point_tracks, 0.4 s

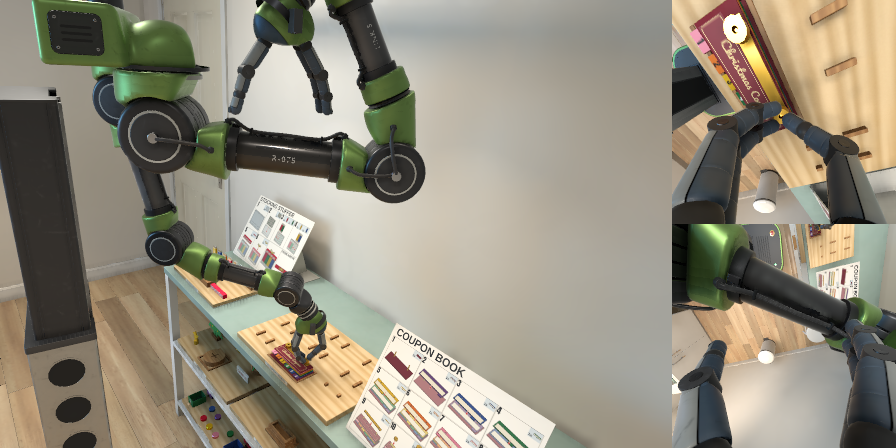R -83 -184 695, -7 93 35, 86 -13 50, 126, tips 0 -75 146, 12 74 147, -12 74 147. L -84 390 1327, -12 93 34, 98 5 20, 1, tips 0 7 142, 12 -11 146, -12 -12 146. Base. Camera 1707, 6 -93 -35
0: (283.5, 18.3, 0.652)
1: (235.5, 103.0, 0.658)
2: (322.7, 103.7, 0.731)
3: (0.000, -0.075, 0.146)
4: (0.012, 0.074, 0.147)
5: (-0.012, 0.074, 0.147)
10: (310.3, 320.4, 1.286)
11: (309.9, 355.3, 1.329)
12: (302.7, 355.4, 1.325)
13: (0.000, 0.007, 0.142)
14: (0.012, -0.011, 0.146)
15: (-0.012, -0.012, 0.146)
base: (0.000, 0.000, 0.000)

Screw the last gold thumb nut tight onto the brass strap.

0: (283.9, 18.4, 0.653)
1: (235.9, 103.1, 0.659)
2: (323.0, 103.7, 0.731)
10: (309.9, 319.9, 1.286)
11: (309.3, 354.9, 1.329)
12: (302.5, 354.9, 1.325)
13: (0.000, 0.008, 0.142)
14: (0.012, -0.010, 0.144)
15: (-0.012, -0.009, 0.144)
base: (0.000, 0.000, 0.001)
